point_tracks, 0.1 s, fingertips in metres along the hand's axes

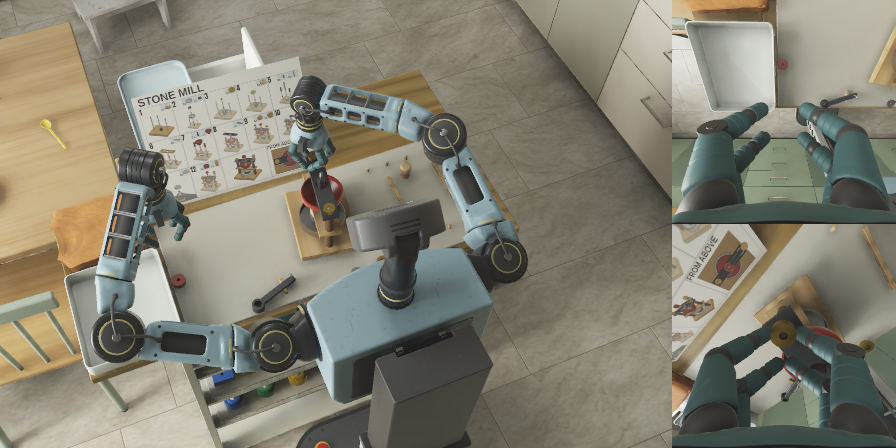R -59 -150 1846, 0 55 83, 92 32 -21, 21, tips 19 -19 131, 19 18 131, -19 9 128, -19 -7 128. L -354 18 1603, 0 55 84, 93 -31 20, 31, tips 19 23 131, 19 -24 131, -19 -24 131, -19 24 131. Base. Camera 1649, 1 -55 -83
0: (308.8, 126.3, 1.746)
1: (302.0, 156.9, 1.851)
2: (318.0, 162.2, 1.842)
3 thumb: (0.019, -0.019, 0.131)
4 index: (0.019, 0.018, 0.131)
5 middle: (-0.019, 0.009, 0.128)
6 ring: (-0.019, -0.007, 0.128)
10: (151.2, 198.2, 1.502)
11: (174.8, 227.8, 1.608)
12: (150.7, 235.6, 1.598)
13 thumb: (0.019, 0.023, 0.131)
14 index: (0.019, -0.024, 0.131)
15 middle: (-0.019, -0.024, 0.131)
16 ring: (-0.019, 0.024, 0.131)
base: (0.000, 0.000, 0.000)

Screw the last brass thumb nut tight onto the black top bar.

0: (304.8, 124.0, 1.750)
1: (303.5, 153.1, 1.857)
2: (309.0, 160.9, 1.844)
3 thumb: (0.019, -0.014, 0.130)
4 index: (0.019, 0.012, 0.129)
5 middle: (-0.019, 0.012, 0.129)
6 ring: (-0.019, -0.011, 0.128)
10: (151.2, 198.3, 1.502)
11: (175.0, 227.8, 1.608)
12: (150.6, 235.7, 1.597)
13 thumb: (0.019, 0.024, 0.131)
